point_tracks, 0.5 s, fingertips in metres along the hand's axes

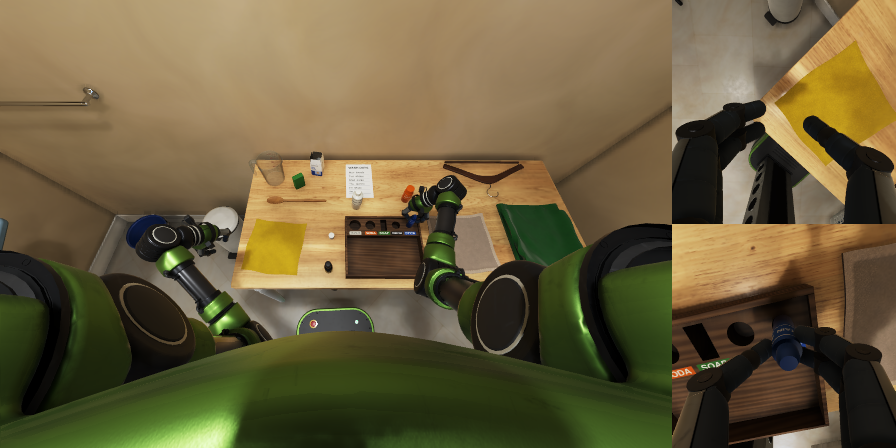R 335 -25 972, 5 44 90, 99 9 -10, 18, tips 0 -17 145, 12 18 146, -12 17 146. L -414 70 784, -14 29 95, 76 -58 29, 36, tips 0 27 145, 12 -25 147, -12 -25 147. Base. Camera 970, 0 -44 -90
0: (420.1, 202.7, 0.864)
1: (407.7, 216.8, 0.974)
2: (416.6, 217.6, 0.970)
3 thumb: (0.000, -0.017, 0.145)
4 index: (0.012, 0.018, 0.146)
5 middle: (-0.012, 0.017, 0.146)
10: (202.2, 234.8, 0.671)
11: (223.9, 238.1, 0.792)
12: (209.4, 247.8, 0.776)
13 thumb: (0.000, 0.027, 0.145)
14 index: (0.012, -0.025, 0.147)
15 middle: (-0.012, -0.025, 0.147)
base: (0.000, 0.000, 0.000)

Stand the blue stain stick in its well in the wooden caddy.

0: (418.9, 204.6, 0.877)
1: (408.6, 218.5, 0.986)
2: (413.8, 218.9, 0.983)
3 thumb: (0.000, -0.005, 0.141)
4 index: (0.012, 0.005, 0.142)
5 middle: (-0.012, 0.007, 0.142)
10: (202.2, 234.7, 0.671)
11: (224.0, 238.1, 0.793)
12: (209.4, 247.8, 0.776)
13 thumb: (0.000, 0.028, 0.145)
